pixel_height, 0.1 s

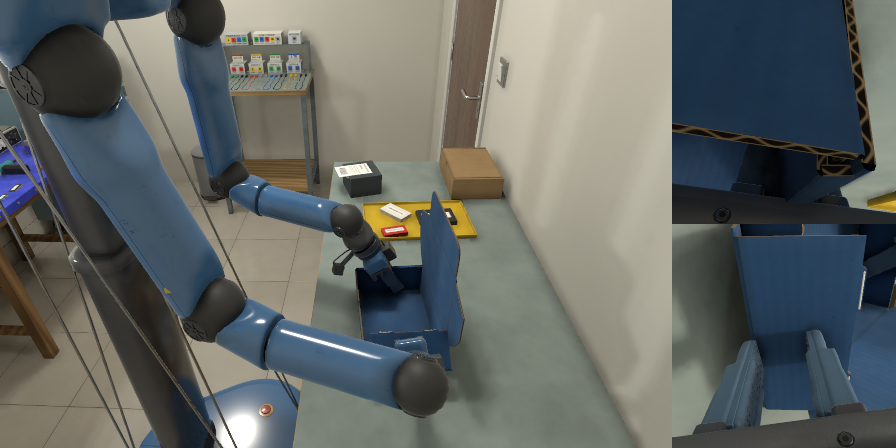R 116 651 528, 10 68 73, -14 -72 68, 35. L 123 720 819, 53 85 2, -4 0 100, 14. Base. Camera 745, -2 55 83, 100 3 0

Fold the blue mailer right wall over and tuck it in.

R412362086501500500525 L395285013501499497498 B500500500
